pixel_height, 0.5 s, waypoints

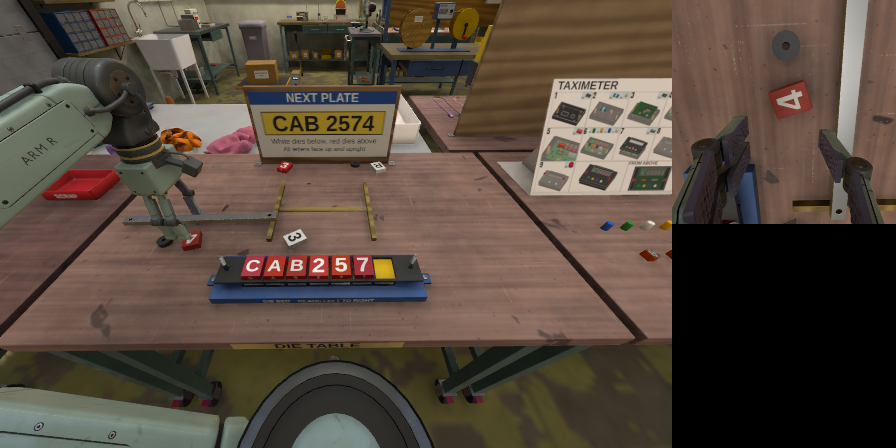R -317 337 351, 1 100 -1, 3 1 100, 64. Base. Head 0 45. Camera 420, 0 71 71, 100 0 0

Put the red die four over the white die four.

R180224061501461502500 B500500500
